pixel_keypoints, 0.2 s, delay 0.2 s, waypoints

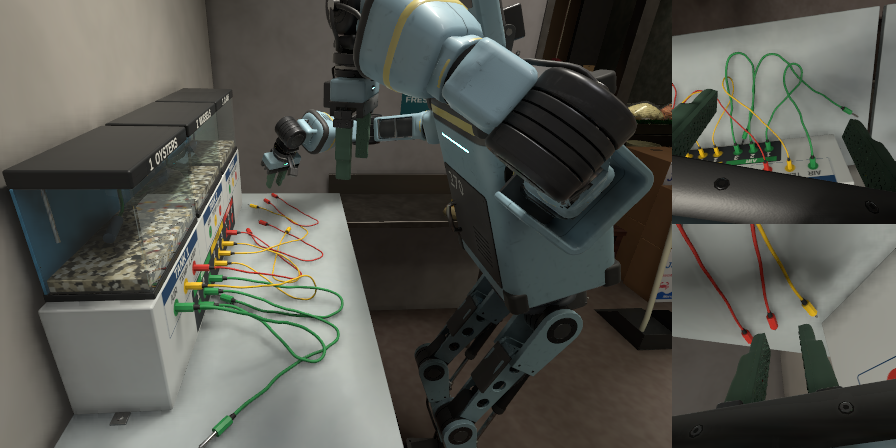R -200 -134 1298, -34 62 71, -76 27 -59, 26. L 27 -99 619, -2 91 42, -27 40 -87, 110. Base. Camera 545, 3 -91 -42

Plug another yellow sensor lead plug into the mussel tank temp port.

R445397510439436507428441503 L520280500 B500500500
